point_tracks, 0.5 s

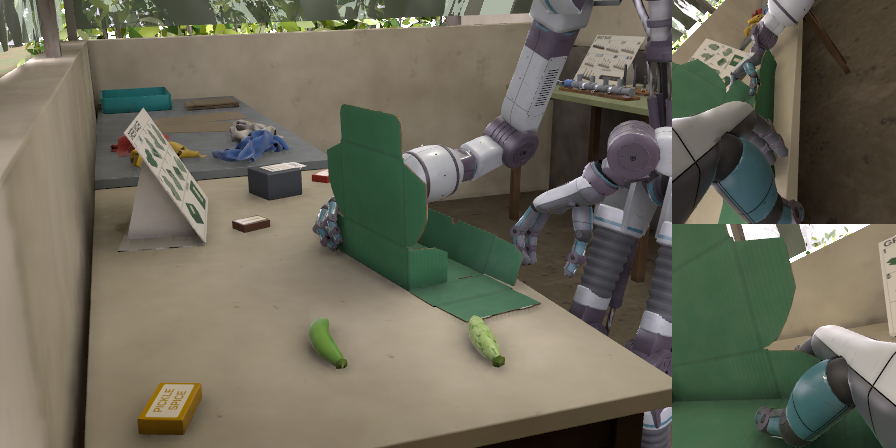R 30 40 1611, 13 75 -65, -86 -24 -45, 42, tips 40 29 152, 30 93 155, 6 92 154. L 392 67 1363, -17 98 14, 69 22 -69, 62, tips 21 -17 153, 30 -99 154, 6 -99 154. Base. Camera 1285, -3 -96 -28
0: (341.4, 201.2, 1.688)
1: (361.1, 244.9, 1.625)
2: (336.6, 238.3, 1.597)
3: (0.040, 0.029, 0.152)
4: (0.030, 0.093, 0.155)
5: (0.006, 0.092, 0.154)
10: (562.6, 195.5, 1.346)
11: (568.9, 265.4, 1.334)
12: (529.2, 254.1, 1.391)
13: (0.021, -0.017, 0.153)
14: (0.030, -0.099, 0.154)
15: (0.006, -0.099, 0.154)
base: (0.000, 0.000, 0.000)

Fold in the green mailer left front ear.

0: (340.8, 206.2, 1.686)
1: (365.3, 252.3, 1.630)
2: (329.5, 242.2, 1.589)
3: (0.024, 0.009, 0.153)
4: (0.030, 0.105, 0.155)
5: (0.006, 0.105, 0.155)
10: (545.3, 204.8, 1.338)
11: (551.5, 275.2, 1.327)
12: (511.6, 263.2, 1.382)
13: (0.022, -0.017, 0.153)
15: (0.006, -0.100, 0.154)
